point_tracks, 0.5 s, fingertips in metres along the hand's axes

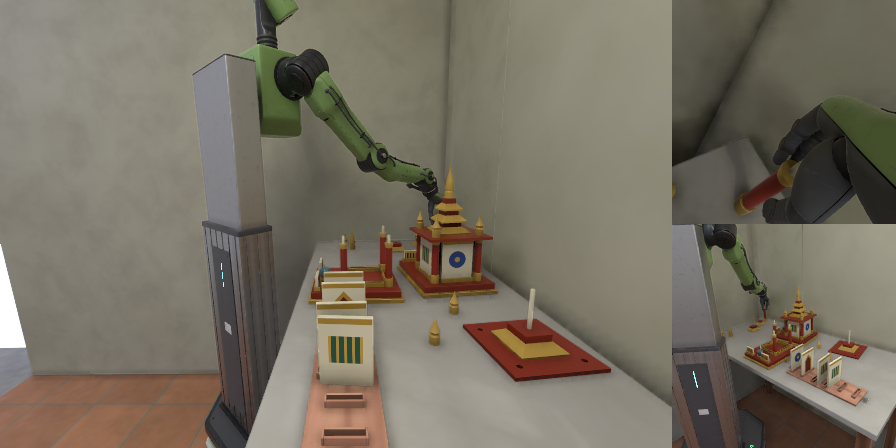R 440 -12 1319, 3 98 19, 88 -11 46, 34, tips 15 23 124, 24 71 126, 6 72 125, -10 40 66. Base. Camera 354, -3 -98 -19
0: (437.2, 192.6, 1.296)
1: (431.6, 220.9, 1.306)
2: (440.6, 219.6, 1.331)
3 thumb: (0.015, 0.023, 0.124)
4 index: (0.024, 0.071, 0.126)
5 middle: (0.006, 0.072, 0.125)
6 ring: (-0.010, 0.040, 0.066)
base: (0.000, 0.000, 0.000)

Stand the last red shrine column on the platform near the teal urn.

0: (437.1, 192.6, 1.296)
1: (433.6, 220.6, 1.311)
2: (438.6, 219.8, 1.325)
3 thumb: (0.015, 0.033, 0.125)
4 index: (0.024, 0.058, 0.126)
5 middle: (0.006, 0.060, 0.125)
